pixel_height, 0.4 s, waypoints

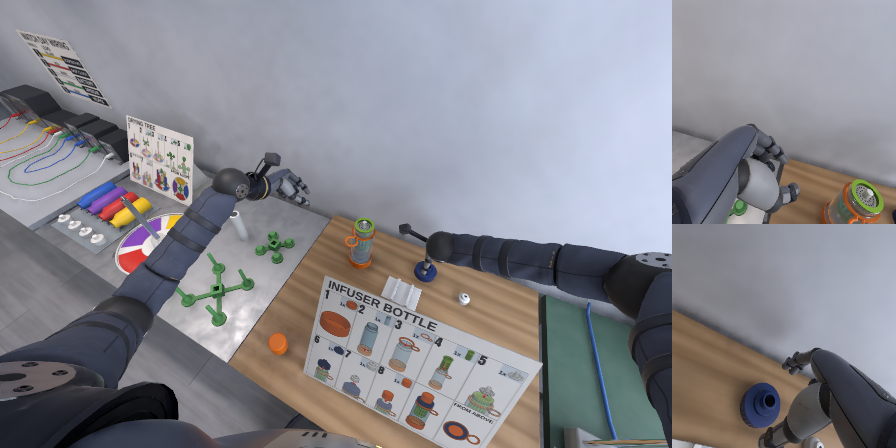R 300 670 435, 0 100 0, 62 0 79, 90, tips 15 -6 125, 23 99 125, 6 99 125, -10 40 66, -21 39 60. L -85 478 522, 67 74 5, 7 1 -100, 16, tips 15 -25 125, 15 -68 126, 6 -43 74, -10 -41 66, -21 -39 60. Base. Camera 752, 0 75 66, 100 0 0

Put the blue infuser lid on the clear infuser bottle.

R430260077500500500499t500502500i500498500m500498500r500500500l500500500 L305195274500500500499t500500500i500500500m500500500r500500500l500500499 B500500500
